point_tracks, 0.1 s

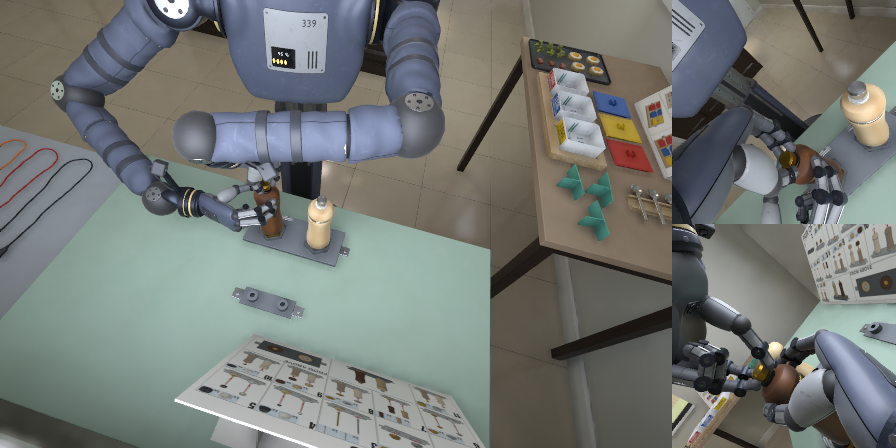R -153 -61 701, 85 -39 35, 51 74 -44, 47, tips 15 13 124, 24 75 125, 7 75 125, -10 43 56, -22 41 51. L -148 -83 674, -9 55 83, -48 71 -52, 15, tips 14 -31 124, 24 -60 125, 5 -60 125, -10 -43 56, -22 -41 51. Base. Camera 711, 9 -55 -83
0: (210.0, 215.8, 0.660)
1: (258.5, 184.5, 0.716)
2: (271.2, 205.9, 0.687)
3: (0.015, 0.013, 0.124)
4: (0.024, 0.075, 0.125)
5: (0.007, 0.075, 0.125)
6: (-0.010, 0.043, 0.056)
7: (-0.022, 0.041, 0.051)
10: (257.7, 139.2, 0.574)
11: (259.2, 188.6, 0.665)
12: (269.1, 177.9, 0.683)
13: (0.014, -0.031, 0.124)
14: (0.024, -0.060, 0.125)
15: (0.005, -0.060, 0.125)
16: (-0.010, -0.043, 0.056)
17: (-0.022, -0.041, 0.051)
base: (0.000, 0.000, 0.000)

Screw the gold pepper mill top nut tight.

0: (209.8, 216.0, 0.660)
1: (259.6, 186.8, 0.713)
2: (269.5, 203.4, 0.690)
3: (0.018, 0.047, 0.116)
4: (0.022, 0.058, 0.122)
5: (0.006, 0.058, 0.119)
6: (-0.010, 0.042, 0.056)
7: (-0.021, 0.041, 0.051)
10: (257.6, 139.4, 0.574)
11: (258.6, 189.9, 0.663)
12: (269.5, 176.9, 0.685)
13: (0.014, -0.027, 0.124)
14: (0.024, -0.064, 0.125)
15: (0.005, -0.064, 0.125)
17: (-0.021, -0.041, 0.051)
